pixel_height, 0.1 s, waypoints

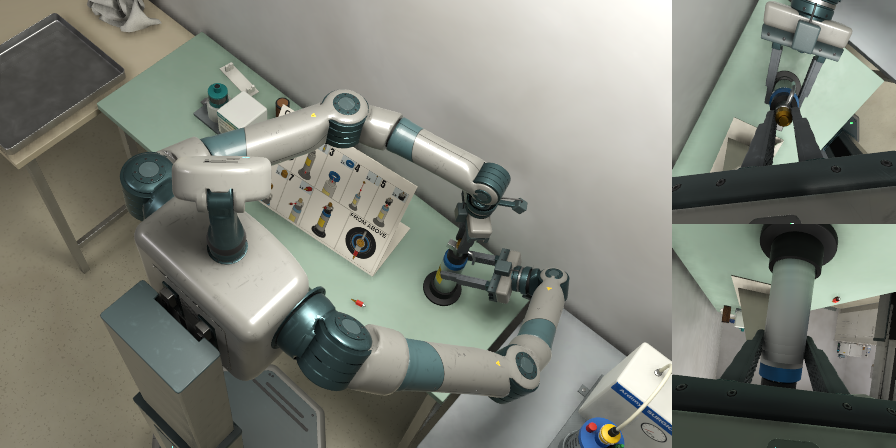R 396 1624 848, -87 34 37, -39 0 -92, 57. L 402 1505 845, 0 100 1, 1 1 -100, 24. Base. Camera 1761, 6 86 51, 100 -7 0

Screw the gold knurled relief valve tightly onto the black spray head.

R449263136499499500527 L462242256500501500516 B500500500
